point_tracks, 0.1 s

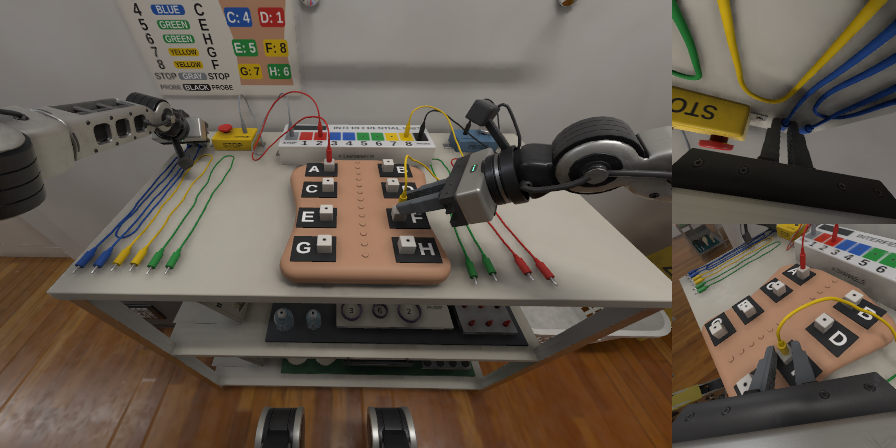R 119 -35 399, -66 16 73, 51 -62 60, 22. L -378 -226 678, -10 -6 99, -99 8 -9, 11. Base. Head 0 46. Camera 345, 0 -70 -72
0: (491.1, 180.1, 0.311)
1: (403.5, 208.8, 0.386)
2: (412.0, 194.2, 0.411)
10: (174.5, 127.2, 0.559)
11: (192.7, 141.7, 0.677)
12: (204.3, 141.1, 0.680)
base: (0.000, 0.000, 0.000)
head: (-0.001, 0.801)

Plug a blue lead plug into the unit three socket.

0: (491.1, 180.0, 0.311)
1: (403.1, 209.5, 0.385)
2: (412.4, 193.6, 0.413)
10: (174.5, 127.2, 0.559)
11: (194.7, 141.6, 0.678)
12: (202.2, 141.2, 0.679)
